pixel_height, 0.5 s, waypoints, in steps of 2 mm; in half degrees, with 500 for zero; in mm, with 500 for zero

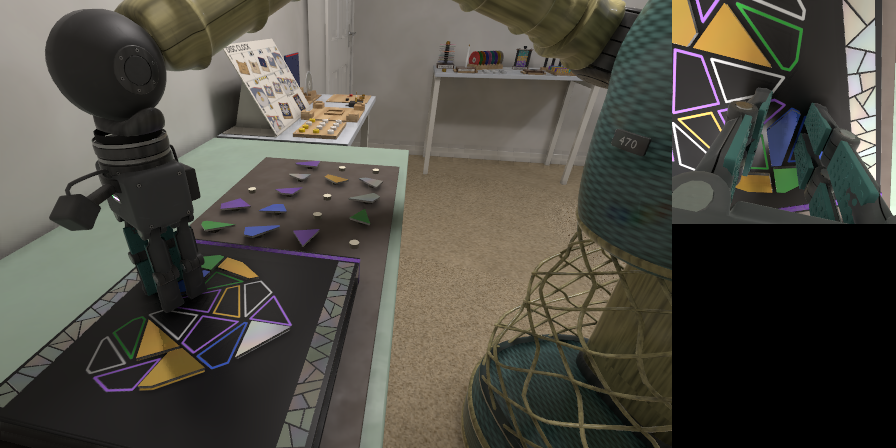R -192 266 332, 0 100 0, -76 0 65, 33. Camera 1110, 0 50 87, 100 0 0

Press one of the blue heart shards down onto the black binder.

R160268428496500511498
